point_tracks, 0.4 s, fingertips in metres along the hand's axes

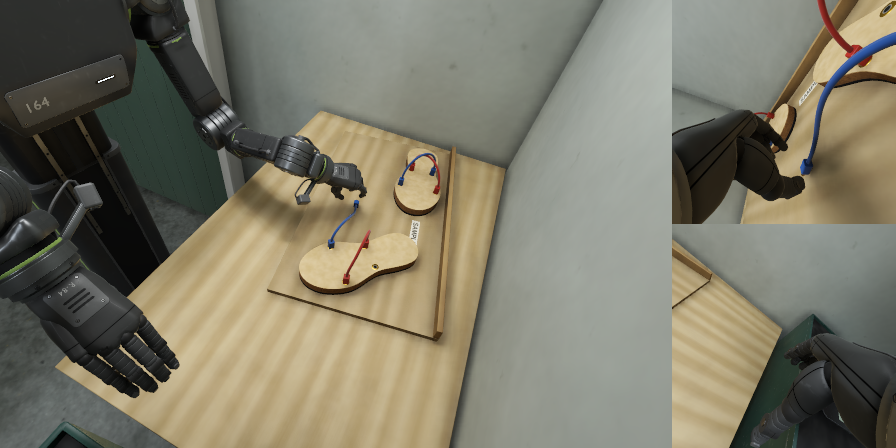R -226 135 386, -7 67 74, 85 43 -30, 81, tips 13 -10 103, 18 89 104, 3 90 105, -11 90 102, -24 88 86. L 38 -70 840, 16 36 92, -99 8 14, 23, tips 13 -15 104, 13 -63 105, 5 -37 62, -8 -33 55, -18 -33 50. Base. Camera 638, 7 -67 -74
0: (87.8, 285.4, 0.298)
1: (108.1, 318.8, 0.402)
2: (167.9, 365.9, 0.371)
3 thumb: (0.013, -0.010, 0.103)
4 index: (0.018, 0.089, 0.104)
5 middle: (0.003, 0.090, 0.105)
6 ring: (-0.011, 0.090, 0.102)
7 little: (-0.024, 0.088, 0.086)
10: (344.0, 170.3, 0.729)
11: (341.8, 195.5, 0.843)
12: (359.0, 194.0, 0.837)
13 thumb: (0.013, -0.015, 0.104)
14 index: (0.013, -0.063, 0.105)
15 middle: (0.005, -0.037, 0.062)
16 ring: (-0.008, -0.033, 0.055)
17 little: (-0.018, -0.033, 0.050)
base: (0.000, 0.000, 0.000)

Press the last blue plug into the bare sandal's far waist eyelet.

0: (87.9, 285.4, 0.298)
1: (108.1, 318.8, 0.401)
2: (168.0, 365.8, 0.371)
10: (357.5, 176.7, 0.745)
11: (347.9, 194.3, 0.862)
12: (364.4, 197.6, 0.859)
13 thumb: (0.012, -0.014, 0.104)
